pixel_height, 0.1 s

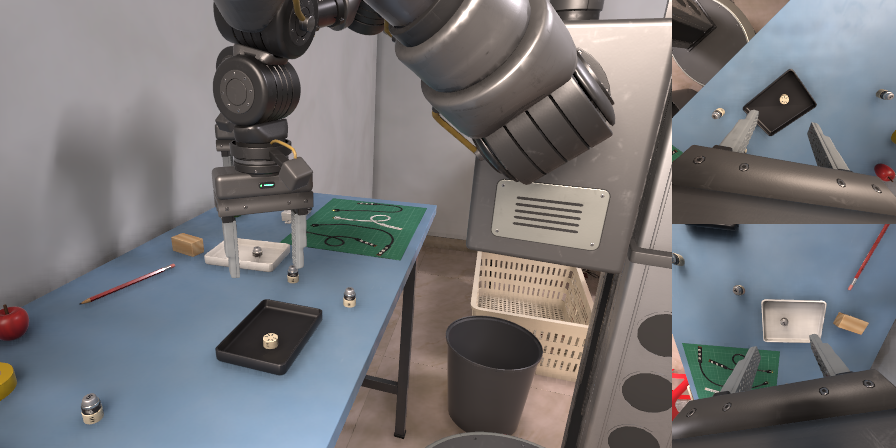R -151 227 798, 0 100 0, -100 0 1, 70. L -87 242 515, -1 100 1, -94 0 -34, 70. Base. Camera 370, 0 35 94, 100 0 0

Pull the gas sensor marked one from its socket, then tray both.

R252188143 L265252139500500500500
